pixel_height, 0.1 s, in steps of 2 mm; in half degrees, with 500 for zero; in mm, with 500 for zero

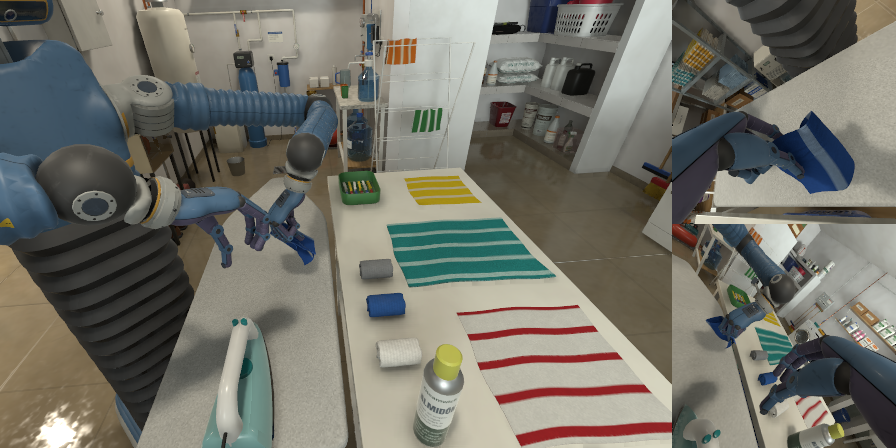R -176 333 430, 18 97 17, 69 -24 68, 37, tips 15 16 144, 23 67 142, 6 68 142, -10 68 138. L -120 499 686, 22 97 12, 84 -25 49, 0, tips 17 -30 144, 23 -51 141, 7 -38 65, -9 -36 58. Camera 1514, -2 55 83, 100 3 0

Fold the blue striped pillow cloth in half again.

R237249591t500499500i500499500m500499500r500499500 L297240503508510486500t499497499i499506497m501501501r500500500
